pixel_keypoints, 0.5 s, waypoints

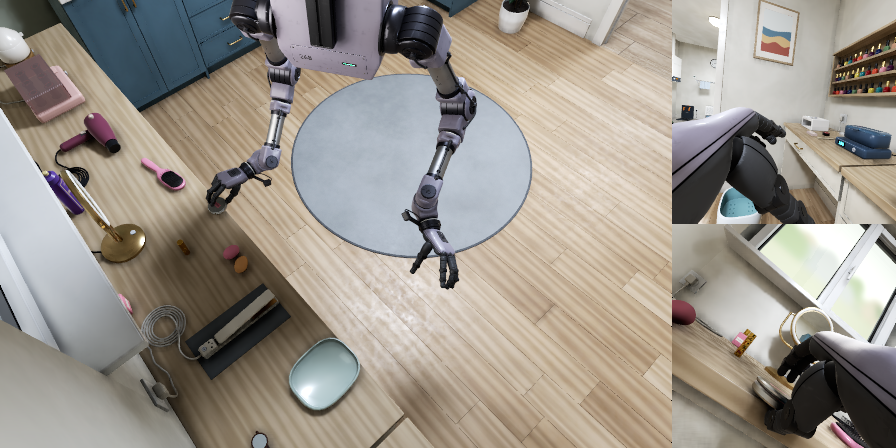R -417 -76 1631, -55 77 31, -53 -4 -85, 46, tips 15 16 124, 23 77 125, 5 77 125, -11 40 66, -27 38 60. L 267 152 1316, -29 95 9, -64 -26 72, 96, tips 15 12 123, 26 -105 124, 5 -106 125, -16 -106 122, -40 -102 103. Base. Camera 1335, -6 -53 -84

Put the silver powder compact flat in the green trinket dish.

R398423493389465496374462490t500499500i500500500m500501500r500499500l500499500 L604518500 B500500500
